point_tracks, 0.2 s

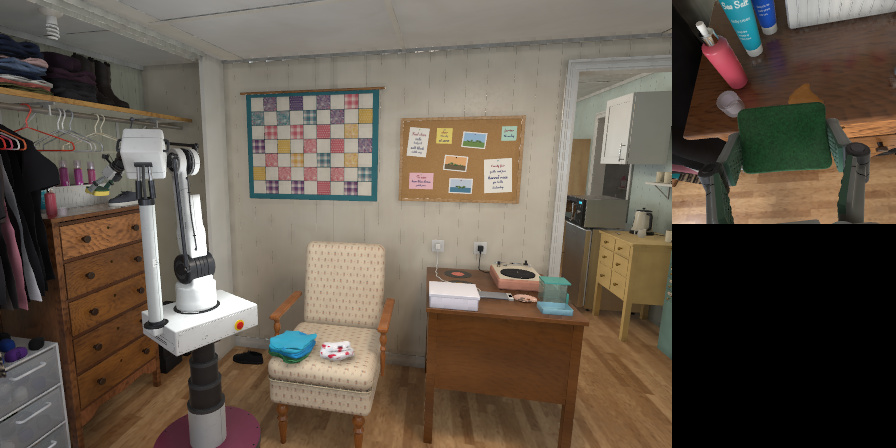R -1220 -178 1990, -72 66 22, 17 -14 97, 85. Base. Camera 1528, 0 -99 -17
0: (111.1, 172.3, 1.963)
1: (89.2, 189.0, 1.939)
2: (104.9, 187.8, 2.041)
base: (0.000, 0.000, 0.000)

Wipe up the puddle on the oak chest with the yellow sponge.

0: (110.4, 175.7, 2.017)
1: (91.3, 193.6, 2.002)
2: (107.8, 192.2, 2.101)
